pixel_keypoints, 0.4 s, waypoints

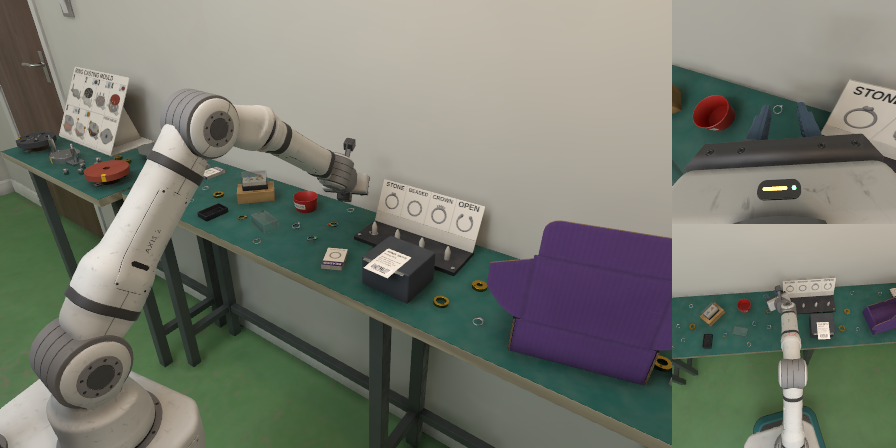R 44 -90 1265, 20 12 97, 97 9 -22, 38. Base. Camera 1442, -3 -87 -50

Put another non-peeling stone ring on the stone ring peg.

R499439543500455538520460535
